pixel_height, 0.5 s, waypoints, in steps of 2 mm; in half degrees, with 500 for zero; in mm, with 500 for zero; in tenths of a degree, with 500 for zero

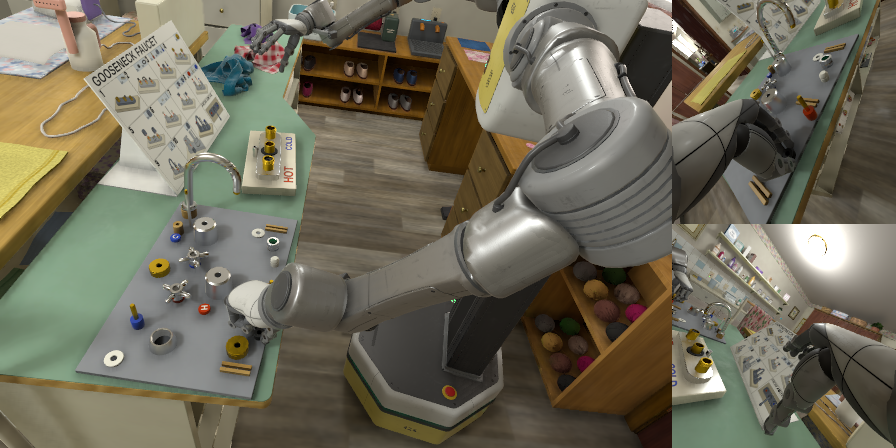R -132 448 1216, -40 79 -47, -52 -62 -59, 104, tips 9 -10 133, 25 112 135, 6 113 135, -11 113 131. L -58 615 408, 0 100 0, 76 0 -65, 13, tips 16 -34 134, 25 -63 136, 7 -62 136, -11 -43 65. Base. Camera 1479, 8 66 75, 99 -12 0

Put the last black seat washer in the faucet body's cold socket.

R271059516t500500500i500500500m500500500r500500500 L259305459500500500487t501493498i499503499m500503499r500498497 B500500500
